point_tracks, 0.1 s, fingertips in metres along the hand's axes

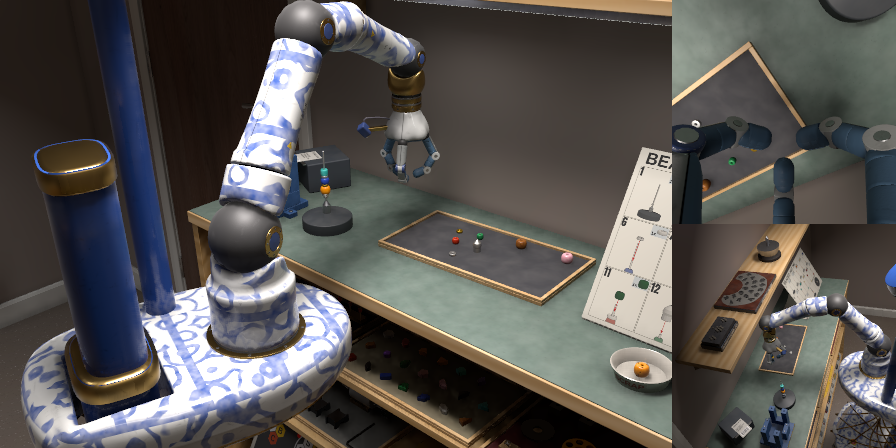R 148 -96 1549, 5 91 42, 30 -41 86, 24, tips 0 -20 133, 17 10 132, -18 10 132. Base. Camera 694, -5 -91 -42
0: (405.7, 121.6, 1.499)
1: (403.8, 181.0, 1.530)
2: (408.3, 173.4, 1.568)
3 thumb: (0.000, -0.020, 0.133)
4 index: (0.017, 0.010, 0.132)
5 middle: (-0.018, 0.010, 0.132)
base: (0.000, 0.000, 0.000)

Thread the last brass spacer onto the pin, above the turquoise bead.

0: (426.8, 132.0, 1.496)
1: (423.6, 191.2, 1.528)
2: (430.3, 183.5, 1.564)
4 index: (0.018, 0.009, 0.132)
5 middle: (-0.017, 0.010, 0.132)
